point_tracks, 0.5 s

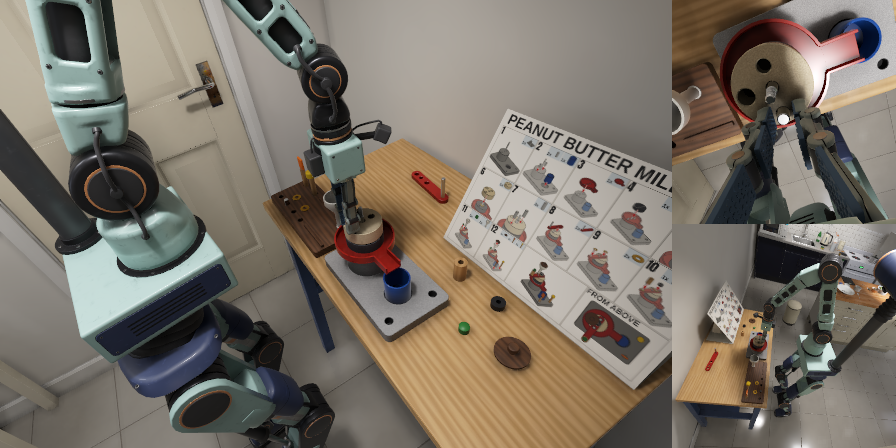R 24 -9 720, 16 73 67, 40 57 -72, 20. Base. Camera 640, -16 -73 -67
0: (337.8, 166.1, 0.640)
1: (343.1, 212.3, 0.734)
2: (351.9, 224.0, 0.705)
base: (0.000, 0.000, 0.000)

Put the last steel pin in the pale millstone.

0: (324.6, 135.1, 0.625)
1: (331.4, 186.5, 0.719)
2: (340.4, 197.2, 0.691)
